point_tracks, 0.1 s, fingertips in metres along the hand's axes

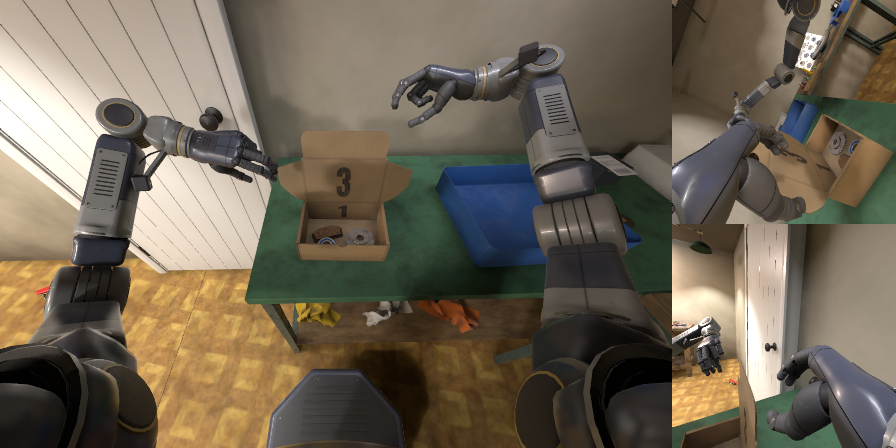R 153 -247 494, -71 60 37, -63 -78 5, 40, tips 15 19 124, 24 74 125, 6 75 125, -10 40 66, -22 39 59. L -175 -109 512, 50 28 82, -85 2 52, 66, tips 15 -6 124, 24 -88 125, 6 -87 125, -10 -40 66, -22 -39 59. Base. Head 0 50. Camera 552, 0 -64 -77
0: (453.9, 64.2, 0.449)
1: (413.3, 121.4, 0.492)
2: (395.7, 100.7, 0.495)
3 thumb: (0.015, 0.019, 0.124)
4 index: (0.024, 0.074, 0.125)
5 middle: (0.006, 0.075, 0.125)
6 ring: (-0.010, 0.040, 0.066)
7 little: (-0.022, 0.039, 0.059)
10: (207.3, 145.8, 0.414)
11: (246.0, 177.7, 0.534)
12: (271.6, 172.7, 0.489)
13 thumb: (0.015, -0.006, 0.124)
14 index: (0.024, -0.088, 0.125)
15 middle: (0.006, -0.087, 0.125)
16 ring: (-0.010, -0.040, 0.066)
17 little: (-0.022, -0.039, 0.059)
base: (0.000, 0.000, 0.000)
head: (-0.001, 0.872)

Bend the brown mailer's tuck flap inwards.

0: (453.9, 64.6, 0.450)
1: (413.4, 121.6, 0.493)
2: (395.8, 101.0, 0.496)
3 thumb: (0.015, 0.019, 0.125)
4 index: (0.024, 0.075, 0.125)
5 middle: (0.006, 0.075, 0.126)
6 ring: (-0.010, 0.040, 0.067)
7 little: (-0.021, 0.040, 0.058)
10: (212.0, 137.3, 0.447)
11: (254.3, 164.2, 0.565)
12: (274.4, 160.5, 0.509)
17 little: (-0.021, -0.039, 0.059)
